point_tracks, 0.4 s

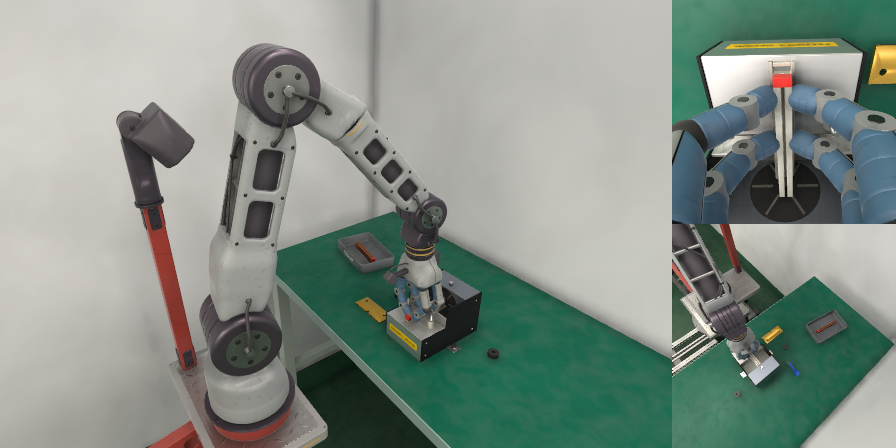R 183 191 993, 7 87 49, -56 -37 74, 5, tips 19 -11 145, 18 10 146, -18 11 146, -18 -11 146. Base. Camera 715, -3 -89 -46
0: (418.4, 264.2, 0.934)
1: (421.3, 311.8, 0.983)
2: (413.4, 306.0, 1.002)
3: (0.019, -0.011, 0.145)
4: (0.018, 0.010, 0.146)
5: (-0.018, 0.011, 0.146)
6: (-0.018, -0.011, 0.146)
base: (0.000, 0.000, 0.000)

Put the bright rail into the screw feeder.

0: (417.0, 265.5, 0.934)
1: (419.1, 312.4, 0.984)
2: (412.9, 307.8, 0.999)
3: (0.019, 0.013, 0.131)
4: (0.018, -0.026, 0.122)
5: (-0.018, -0.026, 0.122)
6: (-0.018, 0.024, 0.123)
